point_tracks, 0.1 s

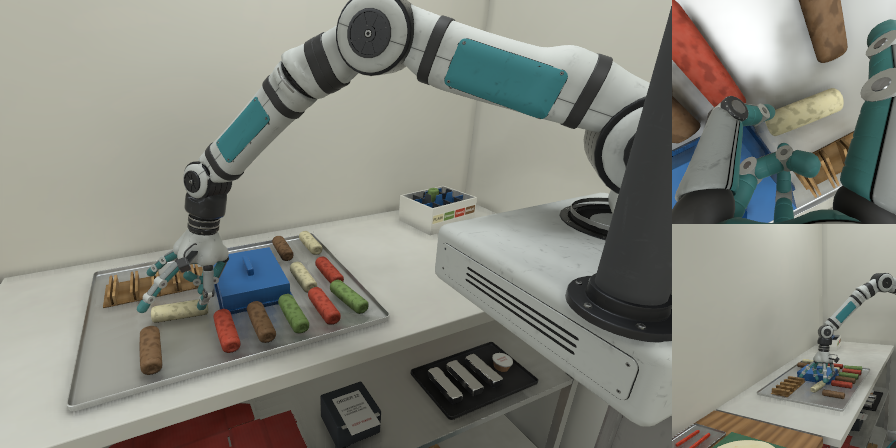R -289 149 845, -19 93 33, -56 -38 74, 103, tips 0 -31 146, 111 -36 130, 69 95 129, -18 25 146, 20 6 93. Base. Camera 1375, 0 -92 -39
0: (201.0, 242.1, 0.806)
1: (205.5, 310.4, 0.799)
2: (187.3, 280.3, 0.890)
3: (0.000, -0.031, 0.146)
4: (0.111, -0.036, 0.130)
5: (0.069, 0.095, 0.129)
6: (-0.018, 0.025, 0.146)
7: (0.020, 0.006, 0.093)
base: (0.000, 0.000, 0.000)

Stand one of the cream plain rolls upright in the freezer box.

0: (202.6, 249.9, 0.813)
1: (207.1, 317.8, 0.806)
2: (188.9, 287.0, 0.897)
3: (0.000, -0.032, 0.146)
4: (0.111, -0.037, 0.129)
6: (-0.018, 0.024, 0.146)
